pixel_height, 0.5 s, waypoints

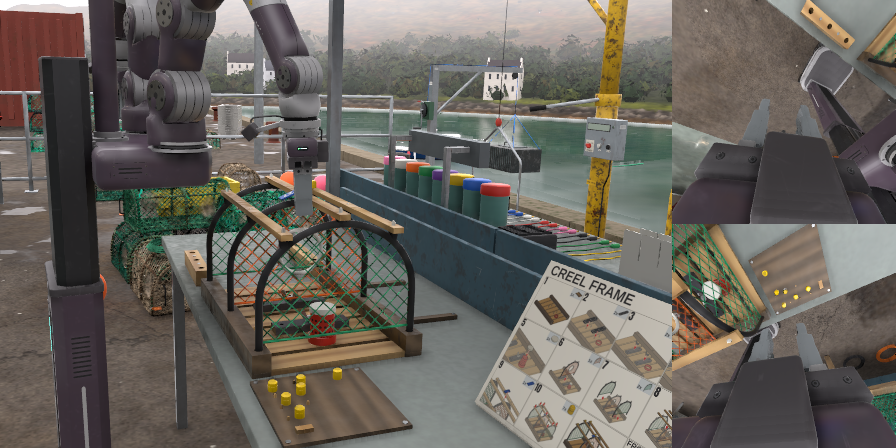R -53 224 1179, 4 100 3, 10 2 -99, 36. L -615 122 1987, 0 100 0, 64 0 -77, 40. Base. Camera 591, 0 21 98, 100 -2 0

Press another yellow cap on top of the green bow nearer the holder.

R300277256498504502500 L121114470500501500500 B500500500
